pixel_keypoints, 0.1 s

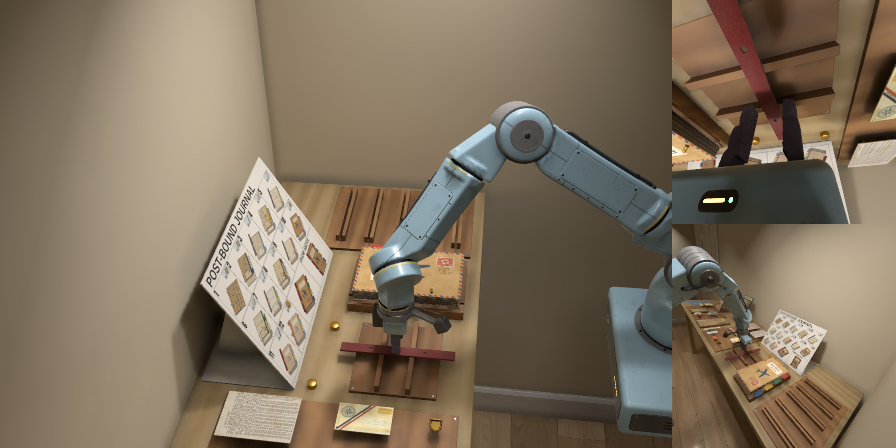R 117 236 1618, 5 80 60, -19 60 -78, 31. Base. Camera 1240, -5 -79 -61

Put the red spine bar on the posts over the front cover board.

R559613507562668507558694507 B500500500
